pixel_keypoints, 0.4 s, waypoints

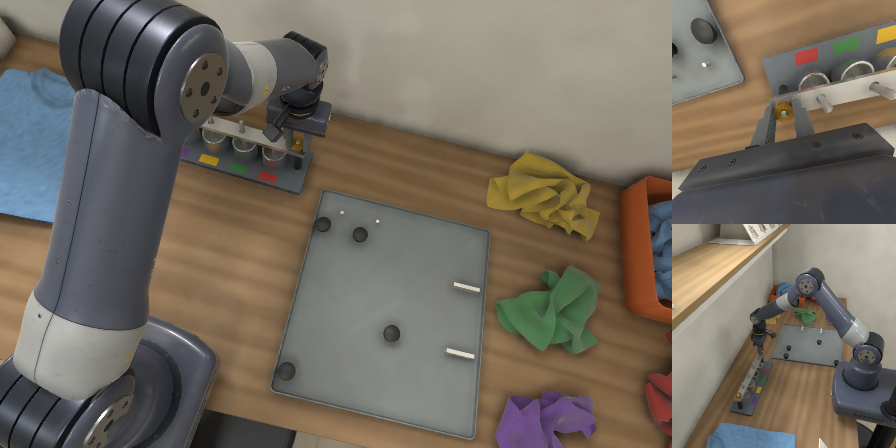R -78 -166 821, -11 37 92, -97 -24 -1, 26. Base. Camera 812, 11 -37 -92

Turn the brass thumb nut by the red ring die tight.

R463322500476383500448373499 B500500500
